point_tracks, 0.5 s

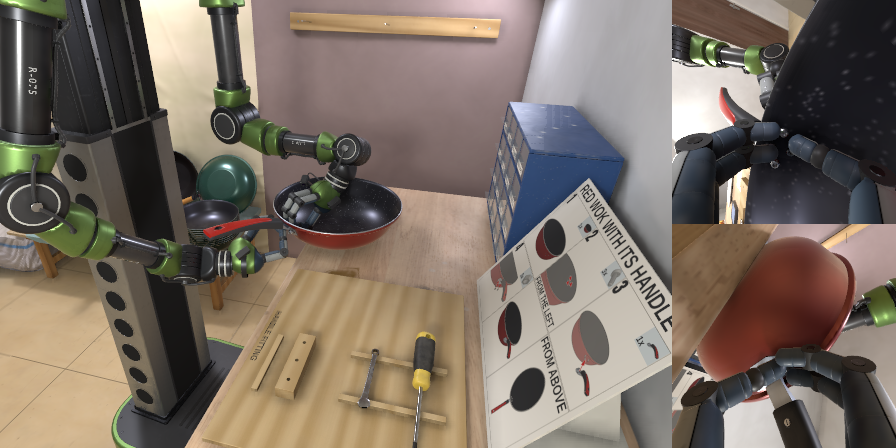R -124 5 1002, 73 -61 30, -67 -72 17, 0, tips 0 -7 130, 12 1 128, -12 9 131. L -113 1 996, -74 61 -30, 17 59 79, 8, tips 0 13 130, 12 -12 130, -12 -12 130. Base. Camera 1439, 2 -87 -49
0: (242.4, 257.1, 0.966)
1: (285.5, 228.1, 1.000)
2: (280.1, 222.0, 1.004)
3: (0.000, -0.007, 0.130)
4: (0.012, 0.001, 0.128)
5: (-0.012, 0.009, 0.131)
10: (324.9, 193.7, 1.032)
11: (288.5, 226.9, 1.007)
12: (285.5, 219.9, 0.985)
13: (0.000, 0.013, 0.130)
14: (0.012, -0.012, 0.130)
15: (-0.012, -0.012, 0.130)
base: (0.000, 0.000, 0.000)

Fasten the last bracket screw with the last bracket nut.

0: (242.5, 256.9, 0.966)
1: (285.7, 228.0, 1.000)
2: (280.2, 221.8, 1.004)
3: (0.000, 0.000, 0.125)
5: (-0.012, -0.001, 0.125)
10: (324.3, 193.6, 1.031)
11: (287.5, 225.8, 1.003)
12: (285.2, 220.8, 0.988)
13: (0.000, 0.007, 0.129)
14: (0.012, -0.007, 0.131)
15: (-0.012, -0.007, 0.130)
